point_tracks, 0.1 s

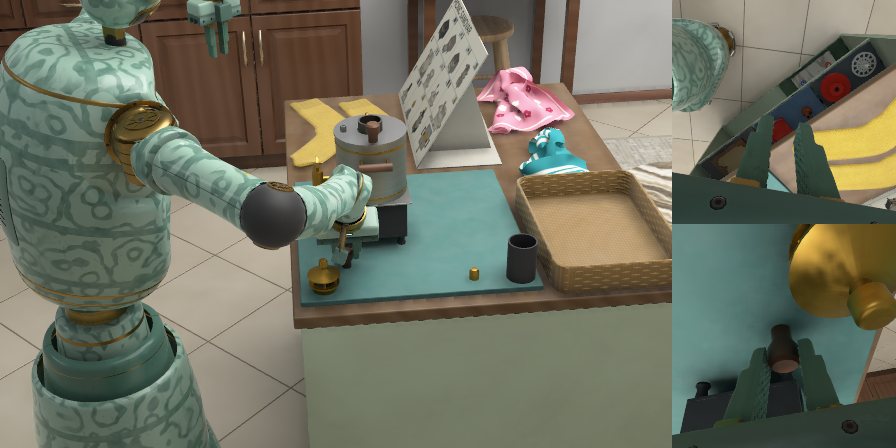R 19 53 1832, 1 52 86, -100 8 -4, 25. L -261 -386 2181, 4 86 51, 74 -37 57, 19. Base. Camera 1024, -4 -86 -51
0: (345.5, 217.8, 1.729)
1: (357.2, 250.4, 1.833)
2: (333.3, 252.3, 1.831)
10: (211.9, -3.9, 2.120)
11: (224.3, 46.6, 2.192)
12: (210.1, 51.3, 2.170)
base: (0.000, 0.000, 0.000)

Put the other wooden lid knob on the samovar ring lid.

0: (345.0, 215.2, 1.726)
1: (350.3, 248.5, 1.829)
2: (339.6, 249.3, 1.828)
10: (212.0, -3.9, 2.120)
11: (224.4, 46.7, 2.192)
12: (210.2, 51.3, 2.170)
